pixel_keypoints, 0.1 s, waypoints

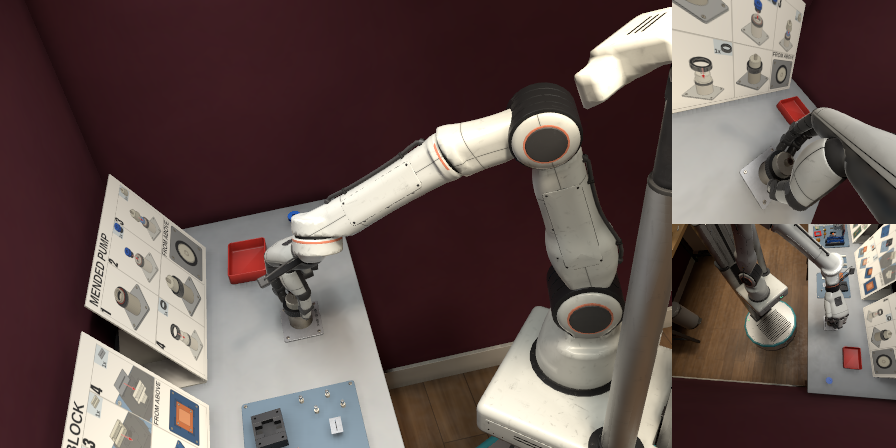R -83 161 1434, 15 77 62, -54 -46 70, 50, tips 22 30 176, 34 101 178, 9 101 178, -14 60 80, -31 60 73. Base. Camera 1069, -14 -77 -62

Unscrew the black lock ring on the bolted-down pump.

R448550499470620506449606493t502529493i498485497m500484495r500500500l501499501 B501500500
